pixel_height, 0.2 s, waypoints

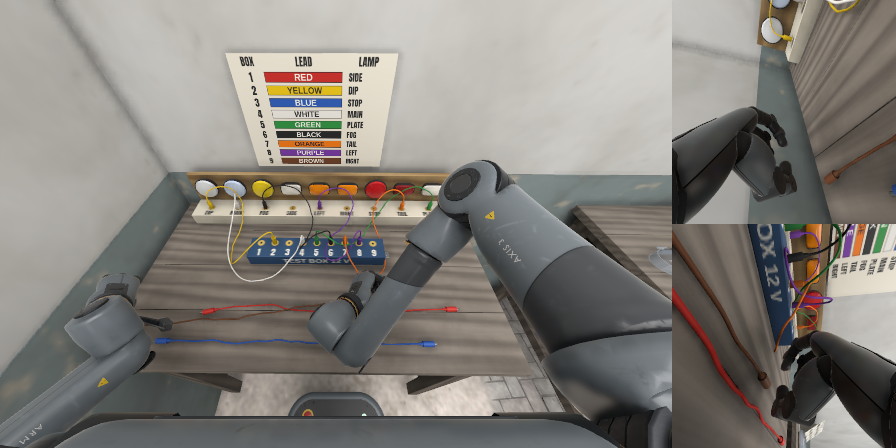R 123 596 270, 74 67 9, 6 -20 98, 11, tips 18 27 108, 26 65 109, 6 44 75, -13 40 66. L -517 532 213, -64 76 -7, 26 13 -96, 11, tips 18 -28 108, 26 -65 110, 6 -44 74, -13 -40 67. Base. Head 0 49. Camera 631, 0 75 66, 100 0 0

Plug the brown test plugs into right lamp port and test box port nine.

R379292035500500500501t500500500i500500500m500500500r500500500 L115316065503495512501t500500500i500500500m500500500r500500500 B500500500 E501500
